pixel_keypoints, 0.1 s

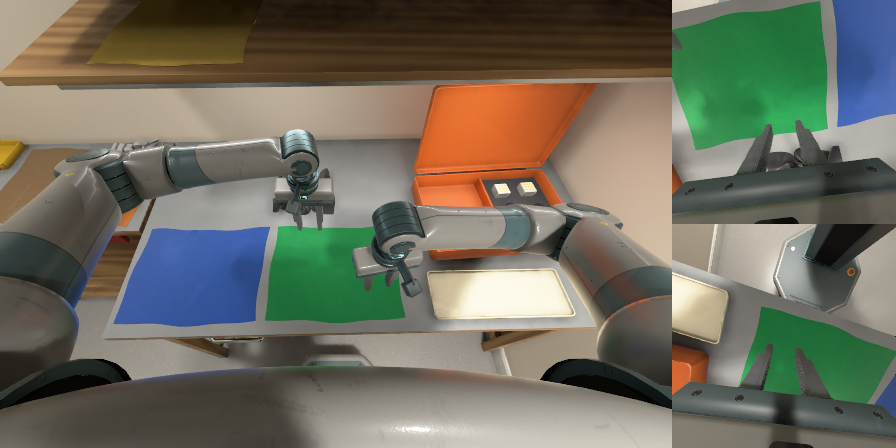R 101 141 672, 1 52 85, -98 17 -9, 41. L -71 2 755, 0 53 85, -100 -1 0, 42. Base. Head 0 58. Camera 1536, 0 -53 -85

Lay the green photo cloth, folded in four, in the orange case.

R526575494535600493509604497 L482459525474498522495499522 B500500500 E499500
